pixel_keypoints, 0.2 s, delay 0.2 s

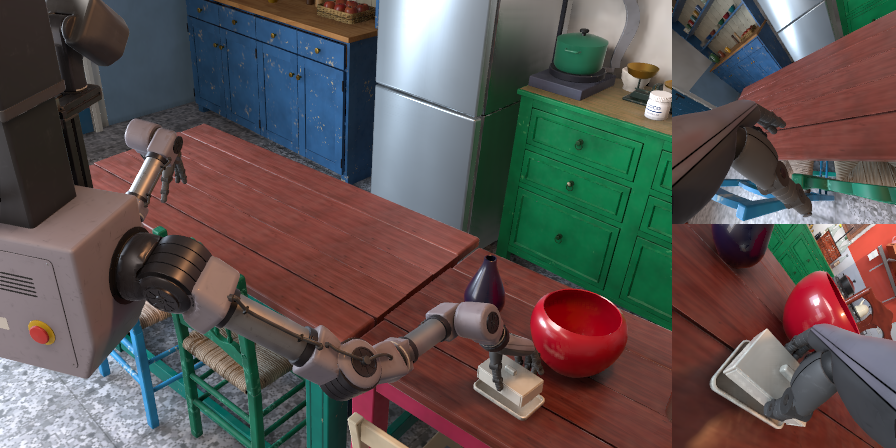R 386 338 1487, 16 93 34, 75 -34 56, 68, tips 15 9 125, 25 93 127, 5 92 125, -15 91 121, -37 87 110. L -445 -97 1828, -4 86 50, -19 49 -85, 96, tips 15 12 123, 26 -105 124, 5 -106 125, -16 -106 122, -40 -102 103. Base. Camera 1898, 1 -85 -52

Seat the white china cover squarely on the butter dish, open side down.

R668656500663739503682715497t502532495i500487502m500488499r500494500l499503499 L333385500 B500500500
